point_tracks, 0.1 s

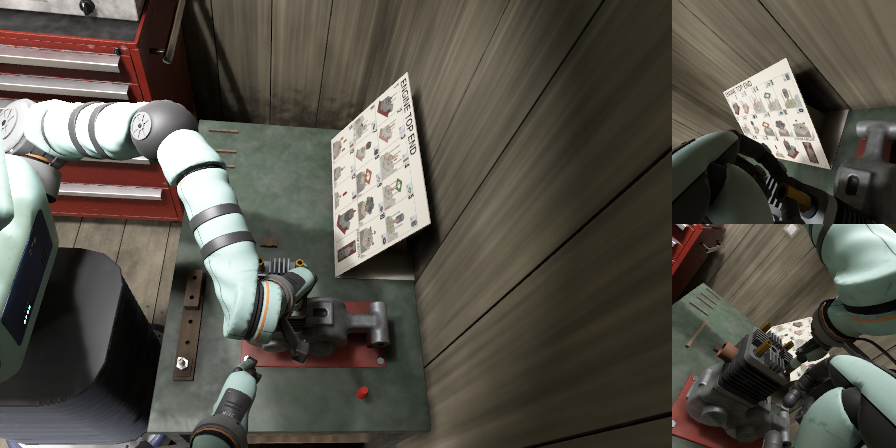R -133 241 677, -6 33 94, 37 -87 33, 14, tips 14 20 91, 14 58 92, 6 36 62. L -64 127 797, -11 47 88, -51 73 -45, 3, tips 14 -27 89, 17 -48 92, 6 -36 58. Base. Camera 1797, 13 -51 -85
0: (228.4, 392.1, 0.564)
1: (236.2, 403.9, 0.671)
2: (246.6, 380.2, 0.683)
3: (0.014, 0.020, 0.091)
4: (0.014, 0.058, 0.092)
5: (0.006, 0.036, 0.062)
10: (299.7, 271.8, 0.692)
11: (293.1, 304.4, 0.792)
12: (300.6, 293.6, 0.802)
13: (0.014, -0.027, 0.089)
14: (0.017, -0.048, 0.092)
15: (0.006, -0.036, 0.058)
base: (0.000, 0.000, 0.000)

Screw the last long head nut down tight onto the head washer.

0: (229.9, 389.7, 0.566)
1: (237.4, 402.0, 0.673)
2: (247.7, 378.5, 0.684)
10: (300.2, 269.5, 0.694)
11: (292.8, 301.6, 0.795)
12: (303.0, 295.7, 0.802)
13: (0.015, -0.033, 0.087)
14: (0.018, -0.037, 0.086)
15: (0.006, -0.036, 0.055)
